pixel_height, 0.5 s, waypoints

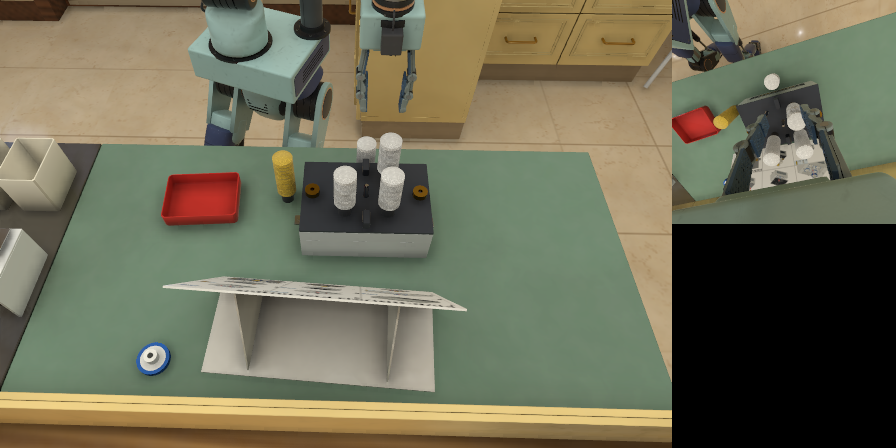R 84 582 661, 0 100 -1, 100 0 -3, 58. Camera 858, 0 83 56, 100 0 0

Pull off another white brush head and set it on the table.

R391134227500500500500
